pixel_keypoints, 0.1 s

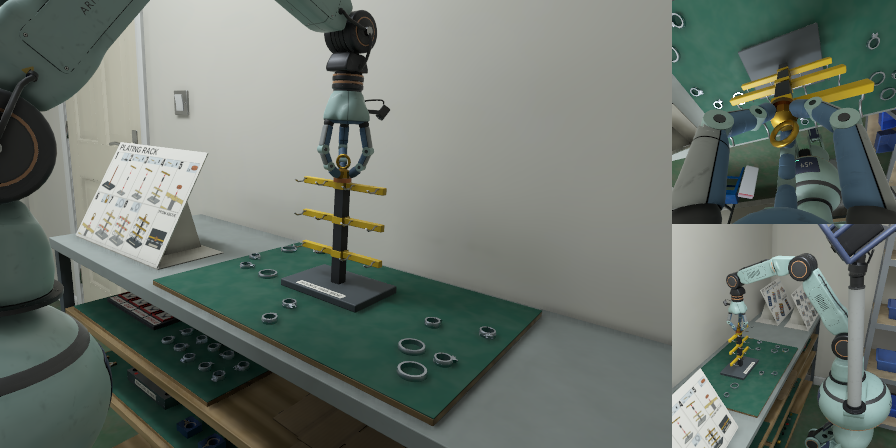R 14 -105 879, -5 97 22, 4 22 -97, 21, tips 0 -18 145, 18 5 145, -14 14 146. Base. Camera 356, 4 -97 -23

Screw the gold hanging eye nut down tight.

R510323500508416491505418508t500518490i473498485m517476484 B500500500
